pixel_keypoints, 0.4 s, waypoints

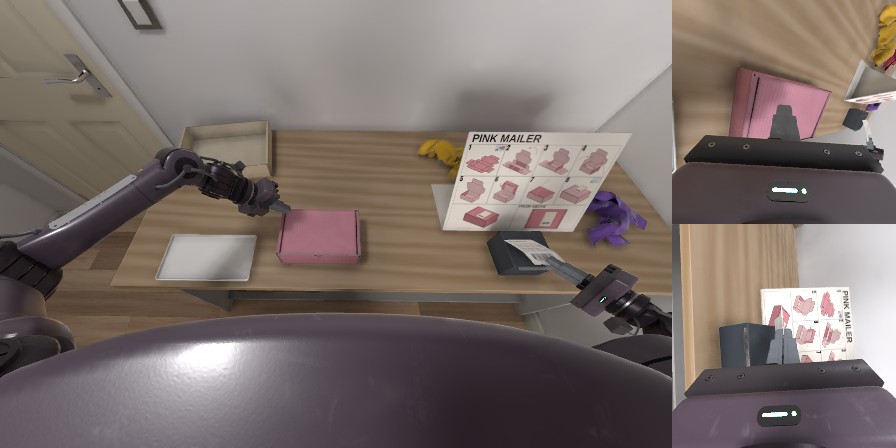R 537 97 579, -50 -53 68, -1 -79 -61, 0. L -147 -44 683, 58 25 77, 78 -44 -44, 0. Base. Head 0 60. Camera 1552, 0 -50 -87

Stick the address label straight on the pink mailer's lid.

R704593523651545515653539523 L414455501453473498446480503
